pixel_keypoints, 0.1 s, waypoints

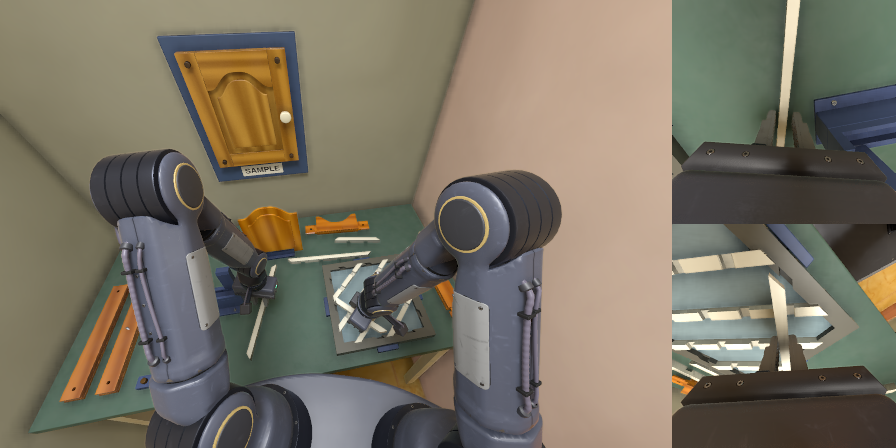R 68 265 719, -12 51 85, -57 66 -48, 13. L -230 237 760, -8 67 74, -99 -11 -1, 23. Base. Camera 769, 0 -68 -74

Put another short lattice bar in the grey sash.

R531625506523635500519644509 L419584501418612501432615500 B500500500
